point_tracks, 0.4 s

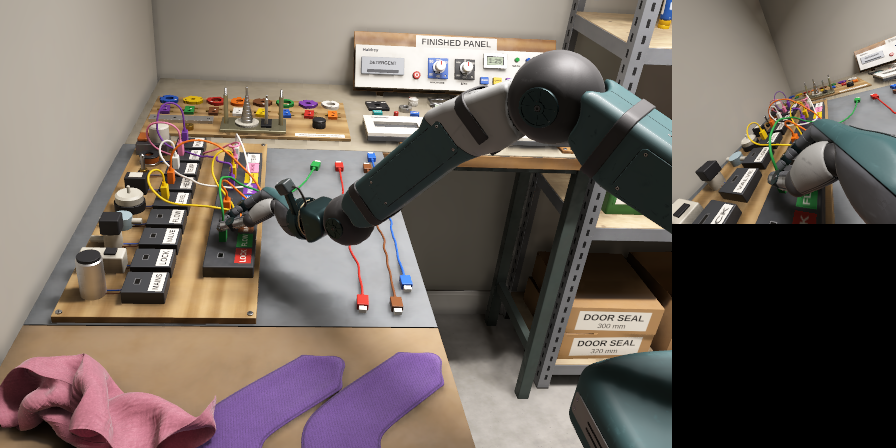R -180 -2 1081, -91 36 18, -4 -52 86, 0, tips 17 38 125, 16 57 126, 6 44 75. Base. Camera 608, 6 -87 -49
0: (291.3, 194.8, 1.059)
1: (224.8, 225.0, 1.072)
2: (226.1, 218.7, 1.089)
3: (0.017, 0.038, 0.125)
4: (0.016, 0.057, 0.126)
5: (0.006, 0.044, 0.075)
base: (0.000, 0.000, 0.000)

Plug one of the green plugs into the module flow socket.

0: (290.7, 202.5, 1.066)
1: (225.0, 232.9, 1.079)
2: (226.2, 226.6, 1.096)
3: (0.013, 0.038, 0.124)
4: (0.015, 0.057, 0.125)
5: (0.006, 0.043, 0.074)
